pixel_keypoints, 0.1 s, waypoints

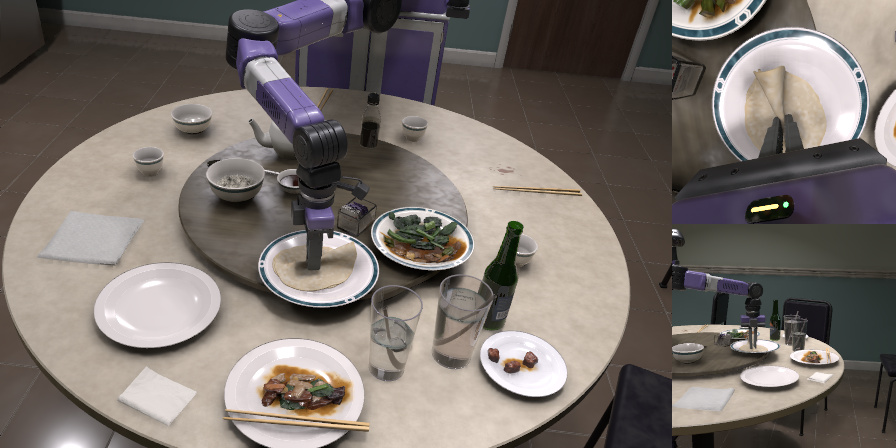R -44 73 1252, -6 81 59, 19 59 -79, 7. Camera 822, 6 -81 -59

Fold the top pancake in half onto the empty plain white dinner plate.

R479478500473537512480569487
